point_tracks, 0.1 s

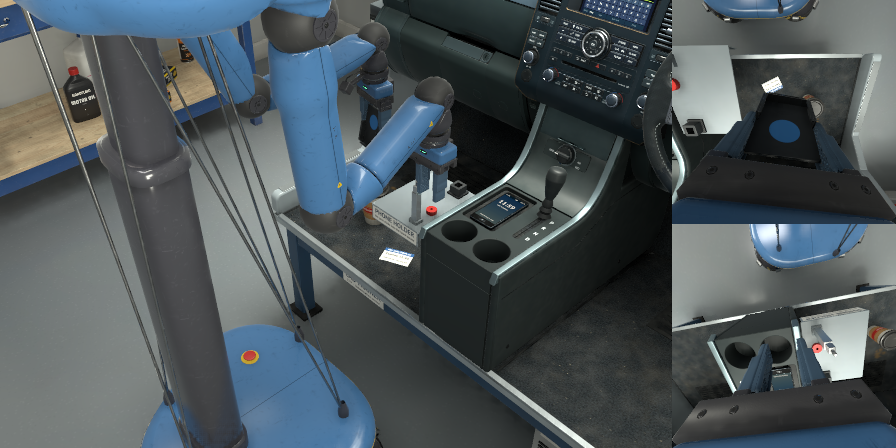R 202 -71 1551, 5 79 61, -63 -45 63, 36. L 98 -248 1810, 6 79 61, -47 -52 71, 75. Base. Camera 1051, -5 -79 -61
0: (431.6, 141.0, 1.478)
1: (439.4, 195.1, 1.534)
2: (420.7, 184.1, 1.569)
10: (373.5, 79.0, 1.737)
11: (365.1, 115.2, 1.844)
12: (384.6, 131.2, 1.777)
base: (0.000, 0.000, 0.000)

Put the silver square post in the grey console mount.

0: (423.1, 129.5, 1.515)
1: (430.8, 182.5, 1.571)
2: (412.7, 172.0, 1.606)
10: (368.2, 75.0, 1.747)
11: (358.5, 112.6, 1.848)
12: (380.4, 125.2, 1.794)
